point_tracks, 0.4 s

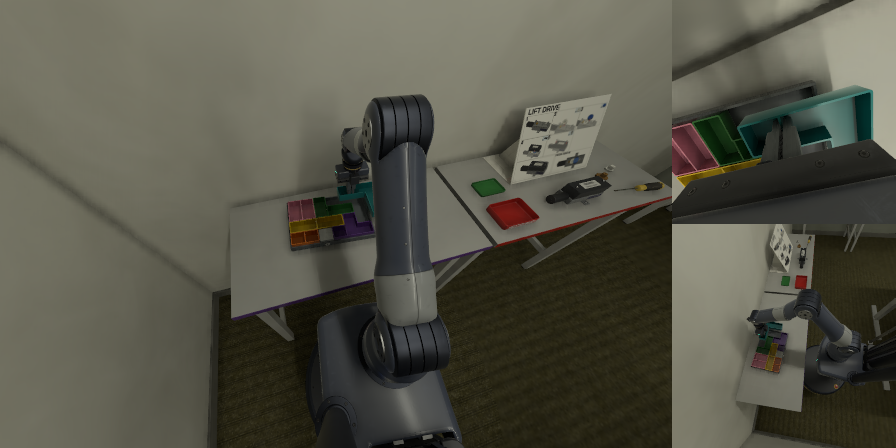R 55 -127 862, 0 57 82, 98 -17 12, 2. Base. Camera 712, 0 -57 -82
0: (351.3, 165.6, 0.763)
1: (346.6, 190.5, 0.860)
2: (352.2, 189.6, 0.863)
base: (0.000, 0.000, 0.000)

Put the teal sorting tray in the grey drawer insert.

0: (337.1, 167.8, 0.766)
1: (334.3, 192.3, 0.863)
2: (339.4, 191.6, 0.866)
